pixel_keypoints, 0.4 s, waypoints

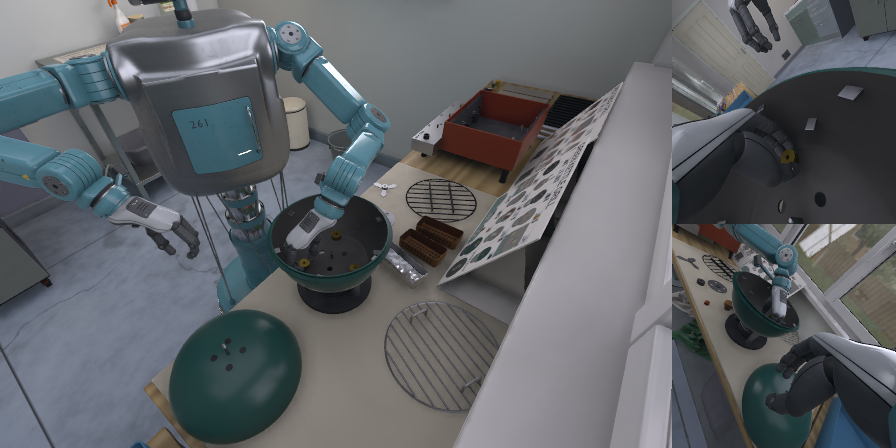R -314 53 683, 15 73 66, 97 3 -25, 33, tips 15 23 124, 23 71 125, 7 71 125. L -71 86 777, 0 74 67, 76 -44 48, 17, tips 16 -33 123, 24 -64 125, 6 -66 125. Base. Camera 1492, -5 -73 -68

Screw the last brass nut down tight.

R315469500335536499356538501t500500500i500500500m500500500 L464496499473554488463555508t501486495i498508498m500509497 B500500500
